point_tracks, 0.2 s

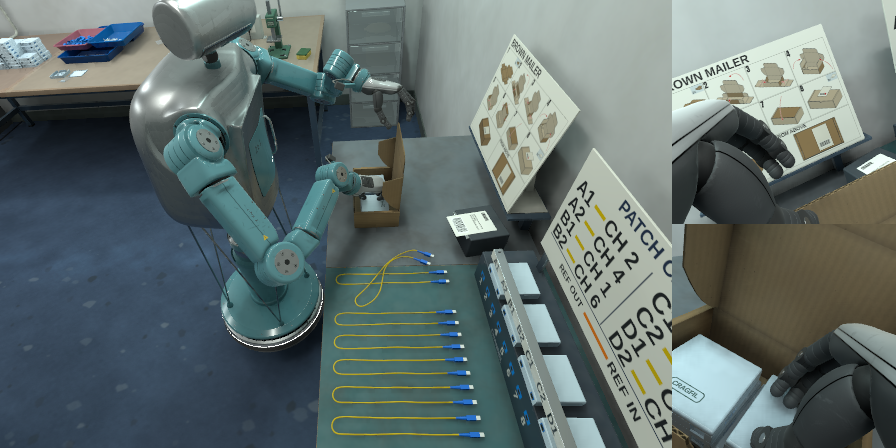R 112 -88 1111, 10 35 93, 99 -16 -5, 30, tips 16 24 125, 21 69 125, 4 69 125. L 173 -289 989, 39 88 29, -90 29 33, 42, tips 15 -18 124, 21 -75 125, 4 -76 126. Base. Camera 1621, -7 -68 -73
0: (370.2, 177.1, 0.999)
1: (362.7, 196.2, 1.112)
2: (378.5, 193.7, 1.109)
3: (0.016, 0.024, 0.125)
4: (0.021, 0.069, 0.125)
5: (0.004, 0.069, 0.125)
10: (382.1, 76.7, 0.954)
11: (386.5, 123.7, 1.000)
12: (407.8, 115.2, 0.979)
13: (0.015, -0.018, 0.124)
14: (0.021, -0.075, 0.125)
15: (0.004, -0.076, 0.126)
base: (0.000, 0.000, 0.000)

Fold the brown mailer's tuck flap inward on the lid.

0: (370.3, 178.7, 1.002)
1: (362.7, 197.6, 1.115)
2: (378.3, 195.3, 1.113)
3: (0.014, 0.025, 0.124)
5: (0.004, 0.071, 0.127)
10: (382.4, 76.9, 0.955)
11: (386.7, 123.9, 1.000)
12: (408.1, 115.4, 0.979)
15: (0.004, -0.075, 0.125)
